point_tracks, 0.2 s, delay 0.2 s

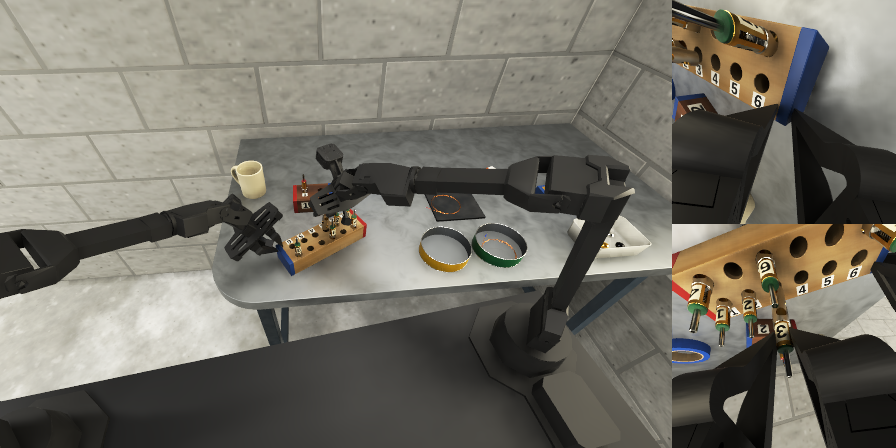R -20 -39 770, -36 23 90, -83 37 -42, 13. L -150 55 784, 41 39 82, -71 71 2, 15. Camera 658, 0 -70 -72
0: (346.1, 192.1, 0.661)
1: (332.6, 205.1, 0.777)
2: (321.3, 209.8, 0.762)
10: (244.5, 226.6, 0.685)
11: (270.7, 249.6, 0.784)
12: (280.4, 239.8, 0.784)

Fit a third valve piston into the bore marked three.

0: (346.2, 193.3, 0.662)
1: (332.4, 206.7, 0.777)
2: (322.5, 211.0, 0.764)
10: (244.6, 226.6, 0.686)
11: (270.8, 249.5, 0.785)
12: (280.4, 239.9, 0.784)
